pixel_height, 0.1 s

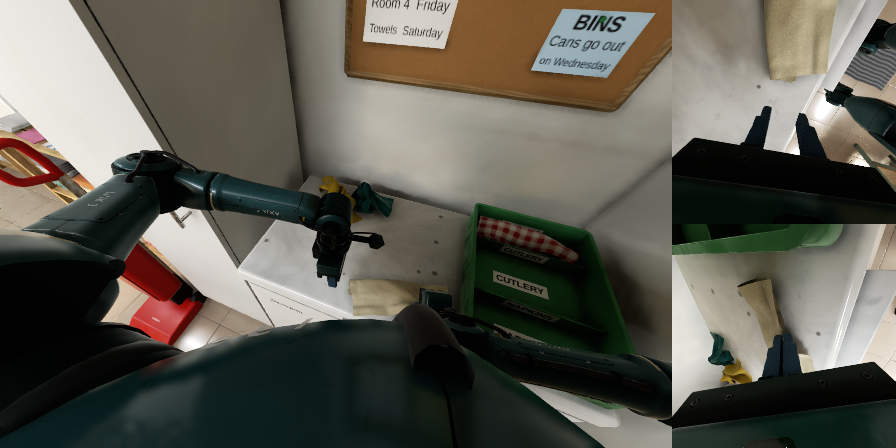R 190 525 202, 9 82 57, -12 57 -81, 1. L -2 506 277, 0 100 -2, -24 -1 -97, 35. Base. Camera 581, 0 75 66, 100 0 0

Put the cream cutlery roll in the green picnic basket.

R417311041503500499499 L334273075500500500500 B500500500
